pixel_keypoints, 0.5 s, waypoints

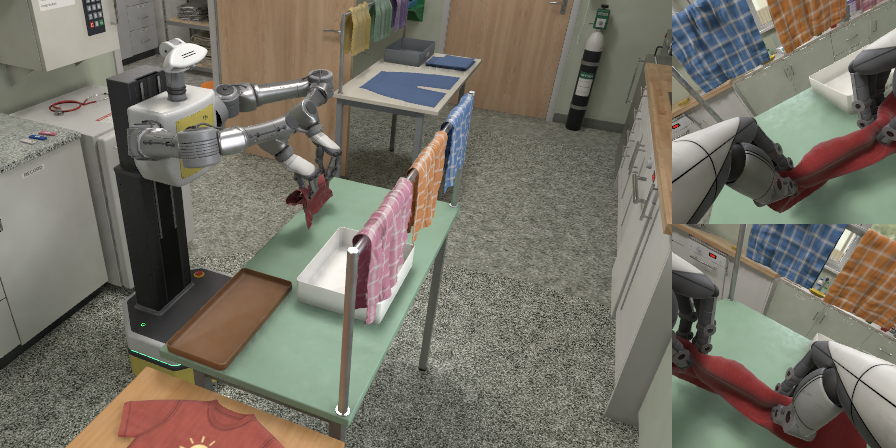R -89 -106 1924, 6 77 63, 92 21 -34, 0, tips 16 36 133, 25 50 134, 4 51 136, -12 57 130. L -34 -171 2036, -8 93 35, -92 -21 33, 0, tips 16 -38 136, 26 -55 136, 9 -55 136, -11 -53 132. Base. Camera 1847, 4 -86 -51

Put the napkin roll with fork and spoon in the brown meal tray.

R469406500t503529488i495486493m501491495r500498499 L492377500488426499491427501t505463483i494519491m497510495r500502499 B499478500
